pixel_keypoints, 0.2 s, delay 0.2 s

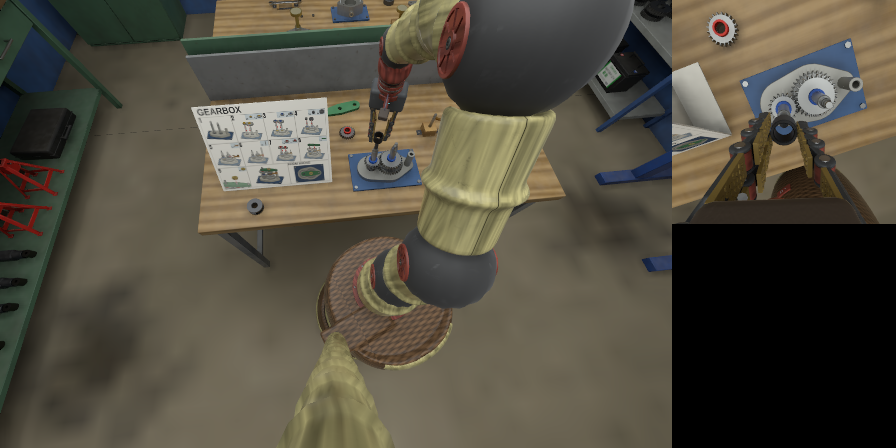R 138 -288 783, 1 32 95, 98 18 -8, 30. Camera 841, 0 -36 -93

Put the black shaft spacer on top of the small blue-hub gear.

R548331528538371523544372526
